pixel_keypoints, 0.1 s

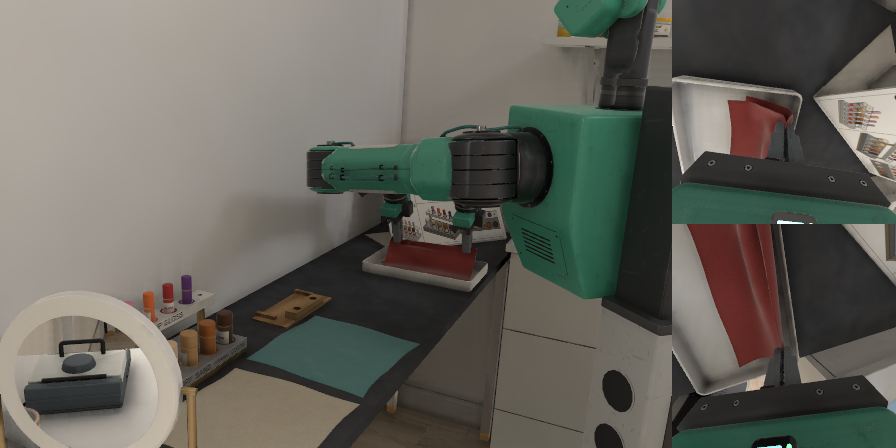R 352 62 1705, 10 86 50, 44 -48 76, 3. L 176 36 1792, 11 87 49, 45 -48 75, 3. Base. Camera 567, 3 -97 -26

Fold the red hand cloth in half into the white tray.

R627472489628531495630521497 L555459489562506497558516495 B500500500
